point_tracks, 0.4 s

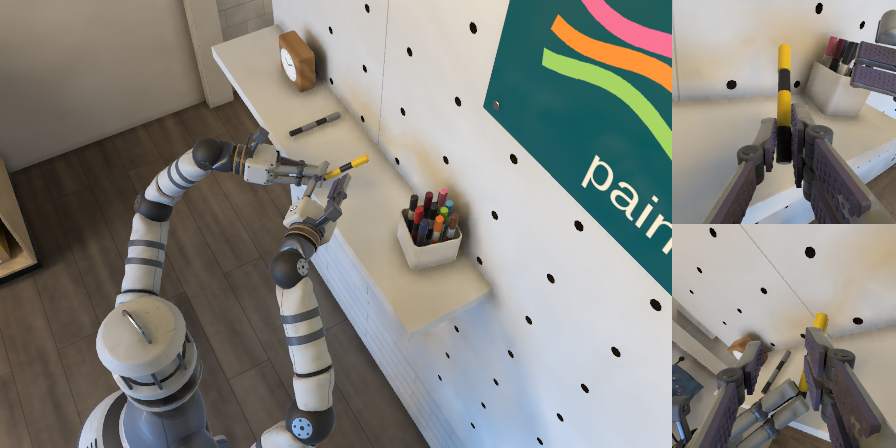R -10 -92 1236, 31 -74 60, 71 60 37, 36. L -42 -107 1339, 98 18 5, -8 65 -76, 12. Camera 2330, 0 -58 -81
0: (309.5, 221.5, 1.164)
1: (319.8, 167.4, 1.225)
2: (340.2, 185.2, 1.246)
10: (259.5, 162.5, 1.333)
11: (314.5, 177.2, 1.327)
12: (316.0, 168.3, 1.351)

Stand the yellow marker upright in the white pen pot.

0: (309.6, 221.8, 1.164)
1: (319.9, 167.7, 1.225)
2: (340.4, 185.5, 1.246)
10: (249.5, 162.4, 1.387)
11: (296.9, 176.3, 1.343)
12: (301.7, 167.3, 1.359)
